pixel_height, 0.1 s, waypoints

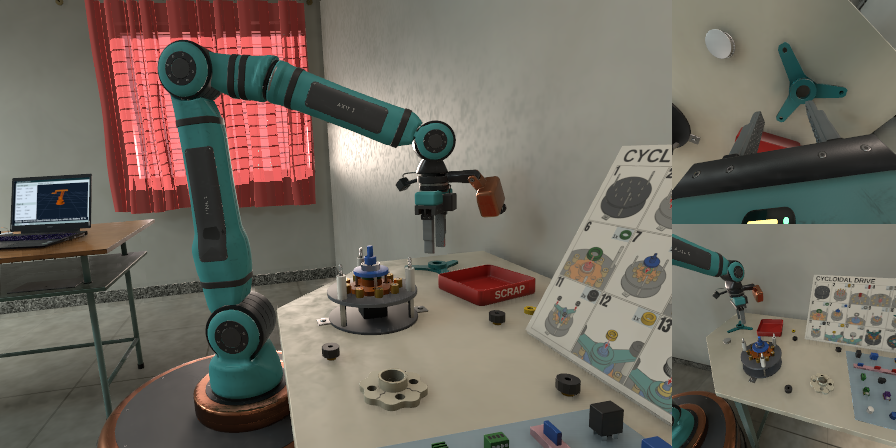R 206 215 923, -1 100 -1, 55 1 84, 59. Camera 282, -1 17 99, 100 6 0

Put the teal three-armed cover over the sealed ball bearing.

R436252038501502499500
